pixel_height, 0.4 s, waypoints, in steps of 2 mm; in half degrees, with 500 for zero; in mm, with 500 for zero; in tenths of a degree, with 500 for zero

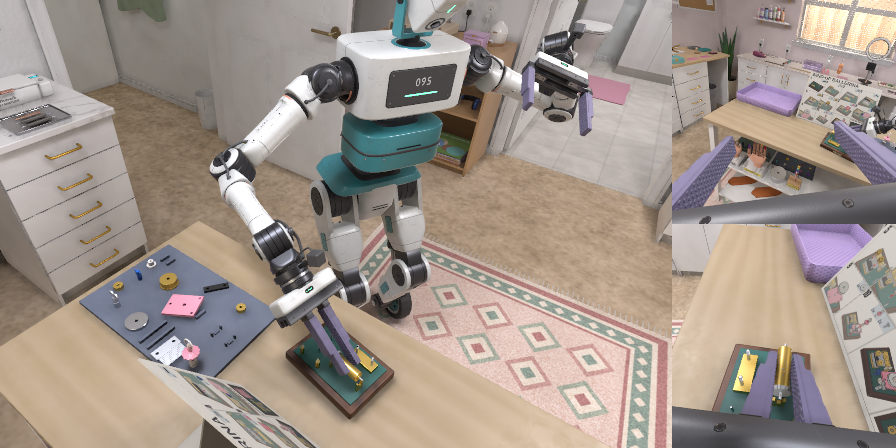R 59 689 458, 56 62 -55, -70 0 -71, 19. L 493 370 865, -26 30 -92, -94 -29 17, 128. Base. Camera 1562, 3 62 78, 100 -6 0

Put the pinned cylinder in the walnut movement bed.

R346363434500500500494 L556115596 B500500500
